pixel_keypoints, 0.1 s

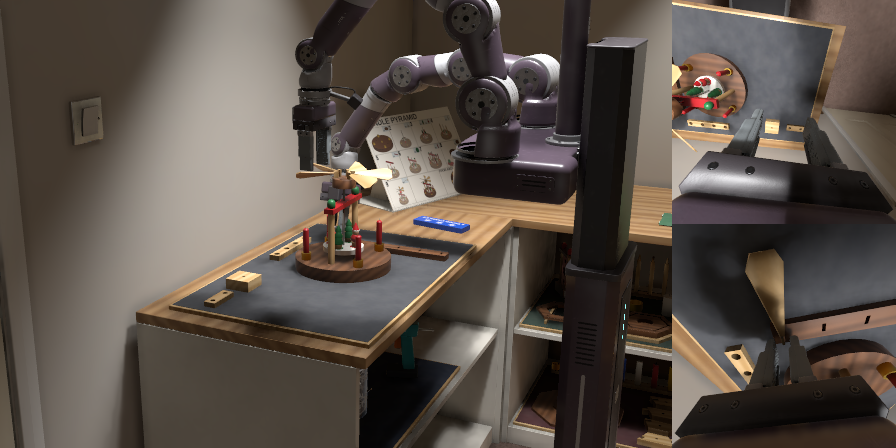R 2 15 2355, -11 99 6, 90 12 -42, 19. L -44 -130 1857, 0 96 29, -49 25 -84, 57. Base. Camera 728, 0 -96 -28

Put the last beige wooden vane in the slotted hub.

R505440500496506498503507501 L478321500 B500500500
